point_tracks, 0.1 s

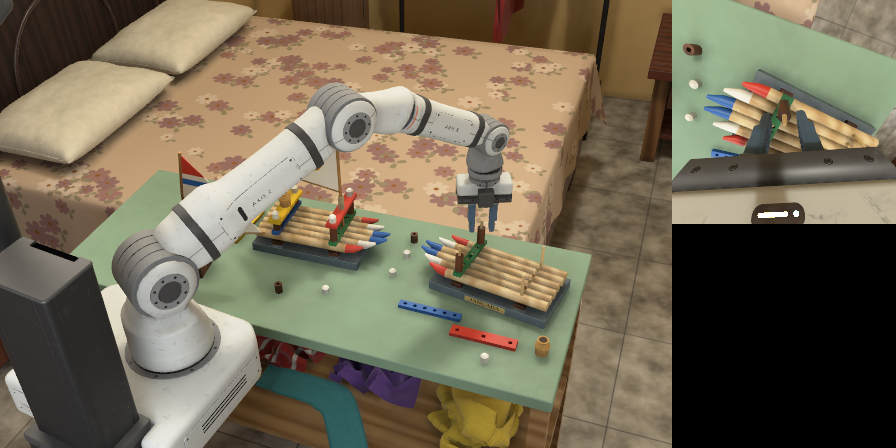R 313 3 1726, 6 80 60, 100 -4 -5, 31. Camera 1154, -6 -80 -59
0: (483.3, 177.6, 1.655)
1: (468.7, 224.6, 1.728)
2: (492.5, 223.7, 1.725)

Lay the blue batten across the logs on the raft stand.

0: (482.4, 174.3, 1.606)
1: (466.6, 224.1, 1.675)
2: (492.5, 220.7, 1.680)
